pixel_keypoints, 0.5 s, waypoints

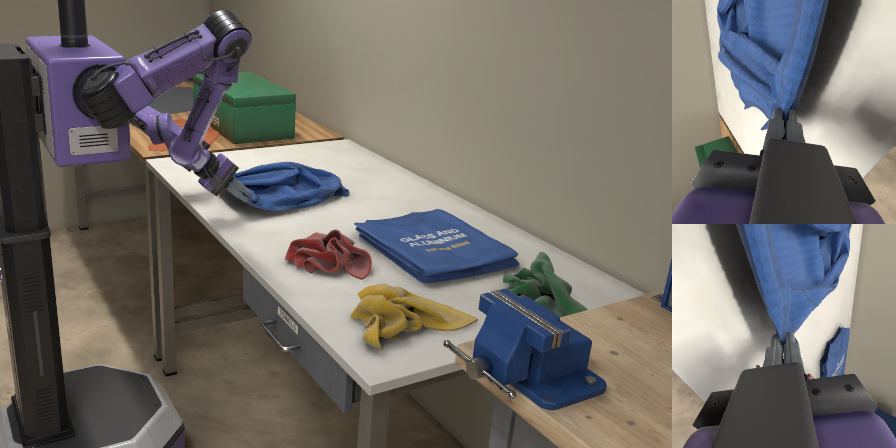R -243 -78 2009, 63 51 58, 62 -79 2, 7. L -346 -153 2183, 63 51 59, -62 79 -3, 7. Base. Camera 1546, 5 -93 -37

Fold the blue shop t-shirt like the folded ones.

R369430499399472499404463499 L343396499371435499375428499 B500500500
